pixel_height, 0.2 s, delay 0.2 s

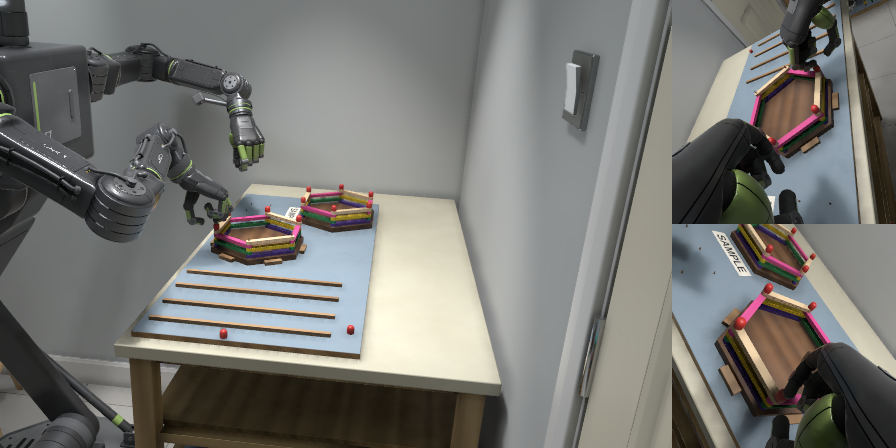R -256 481 1293, 1 100 0, 91 -1 41, 8, tips 17 30 106, 18 63 107, 7 43 73, -10 40 65, -22 39 58. L -222 417 1537, -1 100 0, -40 0 92, 8, tips 18 -31 106, 18 -64 108, 6 -43 74, -10 -40 66, -21 -39 59. Base. Camera 557, 2 34 94, 100 -5 0

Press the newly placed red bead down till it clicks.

R208231063500500500501t500500500i499500501m499500501r500500501l501500501 L240170139500500500501t500500500i500500500m500500500r500500500l500500500 B500500500
